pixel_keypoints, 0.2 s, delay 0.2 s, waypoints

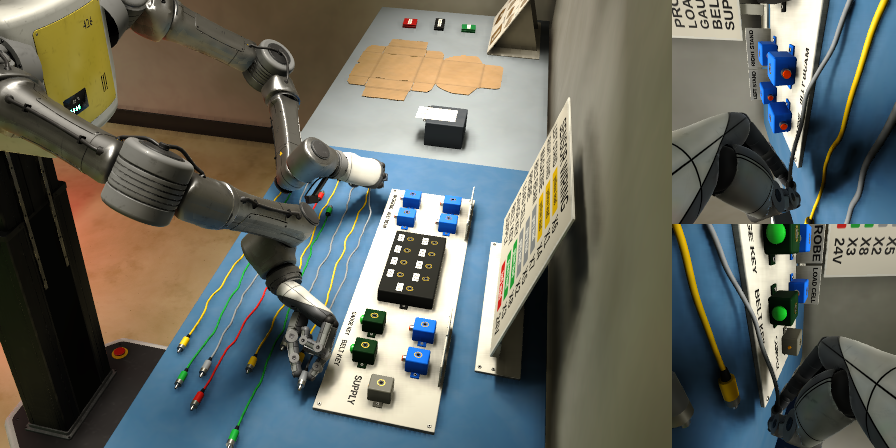R -52 248 1191, -18 93 -32, 98 13 -18, 1, tips 16 38 134, 17 62 136, 7 47 74, -11 44 66. L 86 -102 1698, 19 4 98, -97 -14 19, 0, tips 16 -38 135, 17 -62 136, 7 -47 77, -11 -44 69. Base. Camera 926, 1 -82 -57

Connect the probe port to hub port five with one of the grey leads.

R482593483465696494473698495t501510497i501491498m500501495r500501497 L527407488531425488536426488t501487496i502512496m500500495r500499495 B500500500
